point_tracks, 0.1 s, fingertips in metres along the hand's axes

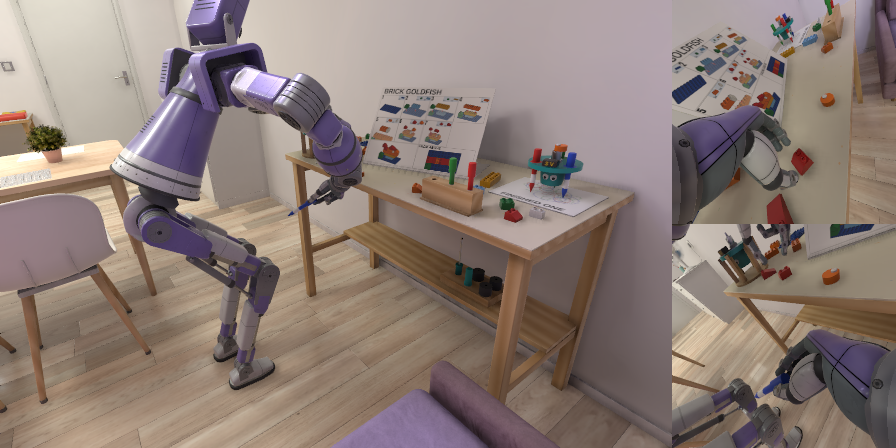R -73 -79 1209, -77 47 43, 44 -9 89, 11, tips 15 34 125, 23 60 125, 6 60 126, -10 43 56. L 19 -281 1408, 5 89 44, -97 -7 24, 39, tips 15 -20 124, 24 -74 126, 7 -74 125, -10 -40 66. Base. Camera 1168, -6 -90 -43
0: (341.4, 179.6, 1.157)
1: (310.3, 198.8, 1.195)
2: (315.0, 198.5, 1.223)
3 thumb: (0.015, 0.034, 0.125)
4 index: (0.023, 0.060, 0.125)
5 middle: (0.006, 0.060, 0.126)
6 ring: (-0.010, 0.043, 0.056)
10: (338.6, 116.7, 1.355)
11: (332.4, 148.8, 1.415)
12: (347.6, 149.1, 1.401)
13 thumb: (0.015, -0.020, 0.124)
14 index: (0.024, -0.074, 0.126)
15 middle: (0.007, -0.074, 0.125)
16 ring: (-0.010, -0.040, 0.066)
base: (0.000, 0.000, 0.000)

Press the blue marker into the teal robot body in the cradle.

0: (341.4, 179.5, 1.158)
1: (311.1, 198.7, 1.200)
2: (314.1, 198.5, 1.218)
3 thumb: (0.017, 0.049, 0.120)
4 index: (0.021, 0.051, 0.122)
5 middle: (0.006, 0.054, 0.123)
10: (336.5, 114.5, 1.365)
11: (331.2, 145.9, 1.432)
12: (344.9, 147.2, 1.407)
13 thumb: (0.014, -0.019, 0.124)
15 middle: (0.007, -0.073, 0.125)
